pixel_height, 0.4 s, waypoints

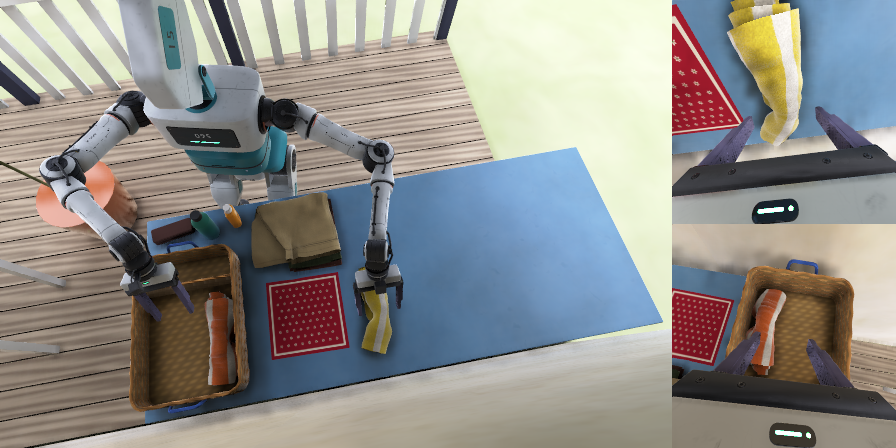R -499 1080 164, 16 86 -48, -97 6 -22, 87. L 105 1220 197, 8 88 -46, 98 0 17, 115. Base. Camera 1296, -3 93 37, 100 3 0

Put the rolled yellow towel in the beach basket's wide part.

R173311216 L377309047497506511495 B500500500
